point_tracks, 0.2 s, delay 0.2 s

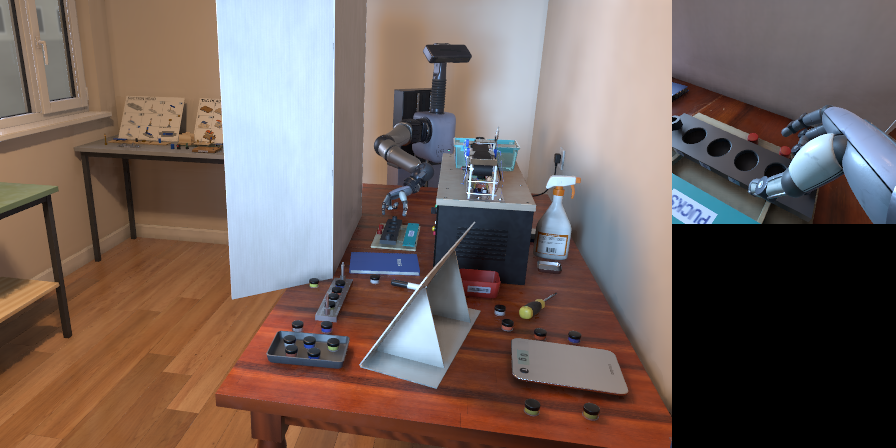R 209 -41 2046, -13 93 -35, -98 -7 19, 41, tips 13 2 105, 13 76 105, 5 37 62, -8 34 55. Base. Camera 676, 1 -95 -32
0: (396.1, 181.7, 2.088)
1: (401.5, 212.2, 2.040)
2: (384.4, 211.1, 2.051)
3: (0.013, 0.002, 0.105)
4: (0.013, 0.076, 0.105)
5: (0.005, 0.037, 0.062)
6: (-0.008, 0.034, 0.055)
base: (0.000, 0.000, 0.000)

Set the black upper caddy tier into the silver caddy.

0: (394.6, 192.9, 2.069)
1: (399.9, 223.9, 2.020)
2: (382.7, 222.7, 2.032)
6: (-0.009, 0.034, 0.055)
